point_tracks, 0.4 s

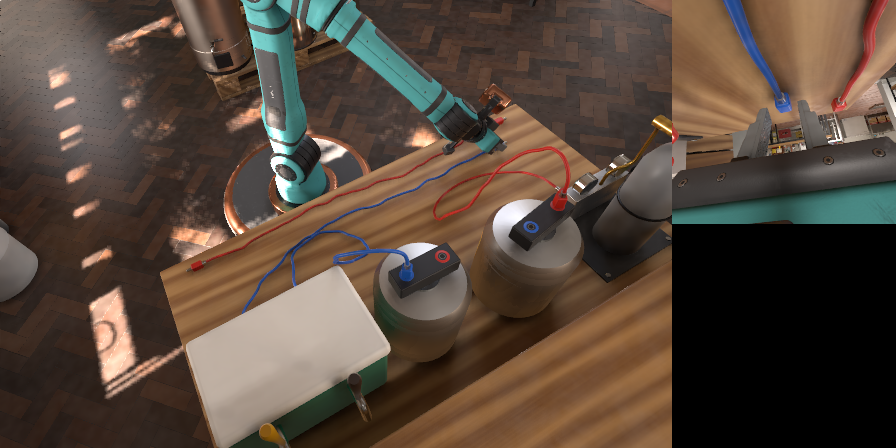R 449 -228 1165, 72 11 69, -42 -72 55, 34. Camera 893, -10 -57 -82
0: (475.1, 130.1, 1.082)
1: (502.2, 147.3, 1.150)
2: (490.0, 135.6, 1.180)

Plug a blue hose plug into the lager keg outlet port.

0: (475.6, 132.3, 1.091)
1: (502.4, 149.2, 1.159)
2: (490.3, 137.5, 1.188)
